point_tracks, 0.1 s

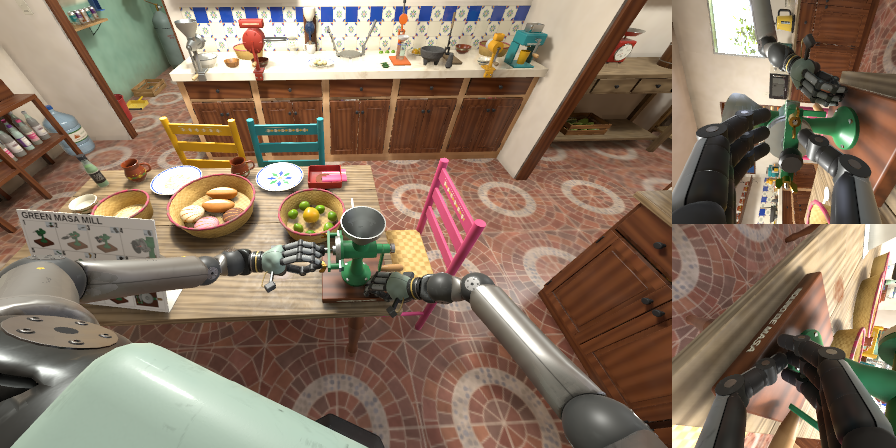R 113 205 815, -67 19 72, -58 -74 -34, 0, tips 0 -5 142, 23 2 146, 0 8 148, -23 2 146. L -57 104 729, 100 -1 3, -1 68 73, 32, tips 0 25 145, 23 -24 146, 0 -24 147, -23 -23 146. Base. Camera 783, 0 -68 -73
0: (403.2, 287.5, 0.729)
1: (372.4, 289.9, 0.819)
2: (369.0, 285.8, 0.812)
3: (0.000, -0.005, 0.142)
4: (0.023, 0.002, 0.146)
5: (0.000, 0.008, 0.148)
6: (-0.023, 0.002, 0.146)
10: (272.1, 260.6, 0.725)
11: (315.3, 265.0, 0.748)
12: (314.5, 254.4, 0.710)
13: (0.000, 0.025, 0.145)
14: (0.023, -0.024, 0.146)
15: (0.000, -0.024, 0.147)
16: (-0.023, -0.023, 0.146)
base: (0.000, 0.000, 0.000)

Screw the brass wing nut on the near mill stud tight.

0: (403.1, 289.2, 0.734)
1: (372.0, 291.2, 0.823)
2: (368.7, 287.0, 0.816)
3: (0.000, -0.008, 0.143)
5: (0.000, 0.004, 0.146)
6: (-0.023, 0.003, 0.146)
10: (271.6, 254.9, 0.713)
11: (315.5, 259.6, 0.735)
12: (314.7, 248.4, 0.697)
16: (-0.023, -0.024, 0.146)
